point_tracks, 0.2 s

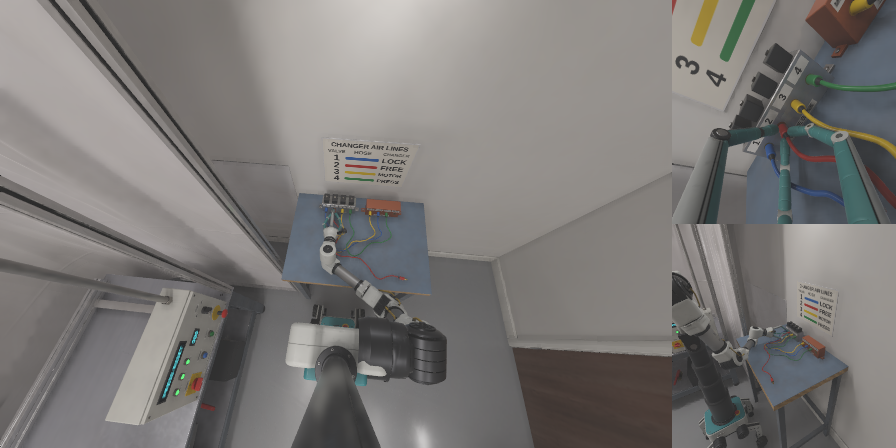R -12 -62 1269, 9 -70 71, -2 71 70, 13, tips 0 -16 199, 9 7 199, -9 7 199. Base. Camera 1150, 0 -45 -89
0: (330.7, 227.2, 1.184)
1: (332.9, 209.9, 1.257)
2: (332.8, 214.2, 1.281)
3: (0.000, -0.016, 0.199)
4: (0.009, 0.007, 0.199)
5: (-0.009, 0.007, 0.199)
base: (0.000, 0.000, 0.000)

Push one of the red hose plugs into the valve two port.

0: (331.2, 224.0, 1.190)
1: (333.4, 207.7, 1.268)
2: (333.4, 210.3, 1.282)
4: (0.004, -0.003, 0.200)
5: (-0.002, -0.003, 0.199)
